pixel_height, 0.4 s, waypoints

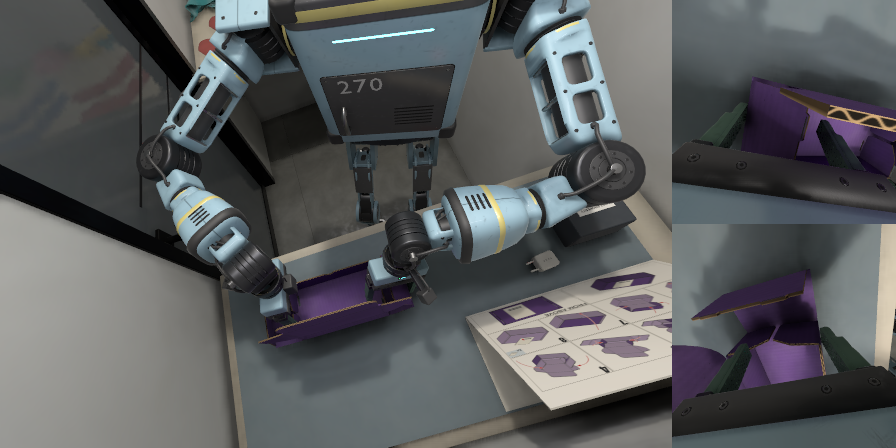R -249 717 112, 5 99 -16, -21 17 96, 90. L -17 727 132, -20 94 -28, -93 -27 -24, 90. Base. Camera 798, -18 91 38, 98 19 0

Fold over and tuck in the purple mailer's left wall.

R291302069504500501499 L378291094476493516499 B500500500
